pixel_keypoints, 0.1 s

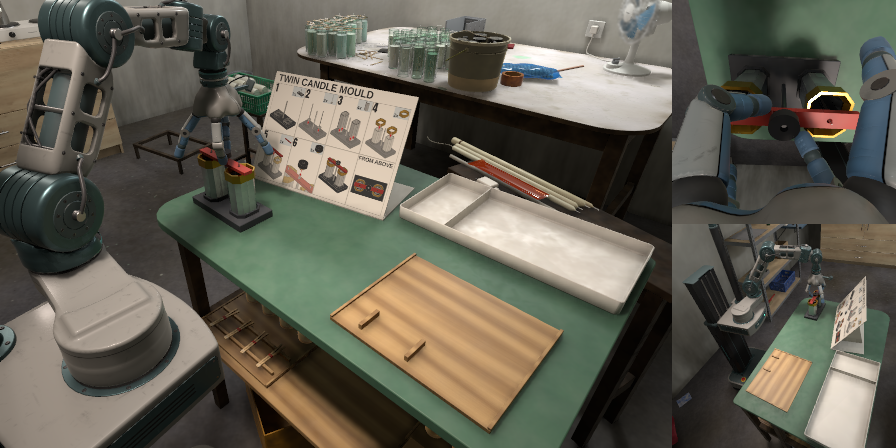R -261 -168 1051, 0 84 55, 9 55 -83, 43, tips 0 -31 157, 103 0 153, 0 31 157, -103 0 153. Base. Camera 602, 0 -83 -55

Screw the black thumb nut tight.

R381315500390382503387401496t500497500i516500489m500504500r484500489 B500500500
